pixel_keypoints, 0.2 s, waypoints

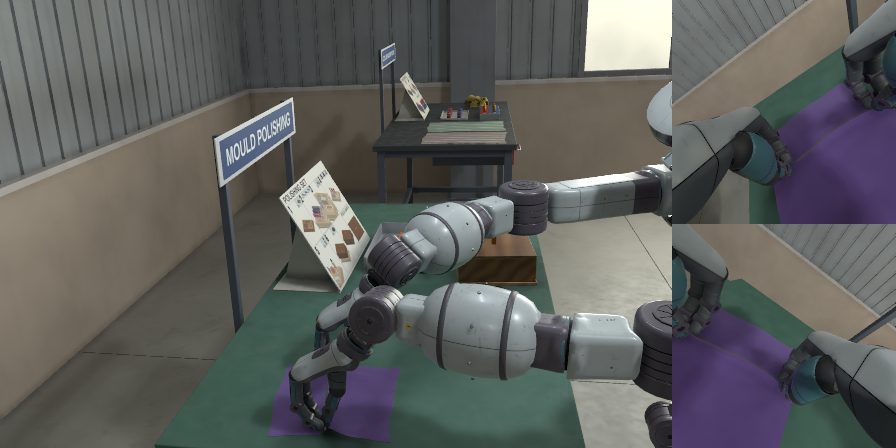R 14 292 1389, 7 95 32, -98 0 20, 0, tips 24 67 148, 30 81 153, 6 58 152. L -25 352 1211, 6 95 31, 98 0 -20, 0, tips 21 -53 153, 30 -70 154, 6 -63 154. Base. Camera 733, -6 -95 -31

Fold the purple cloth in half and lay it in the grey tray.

R502627499510704499501704499t500508496i500492498m500497498 Lt503476490i499515494m501507497 B500500500
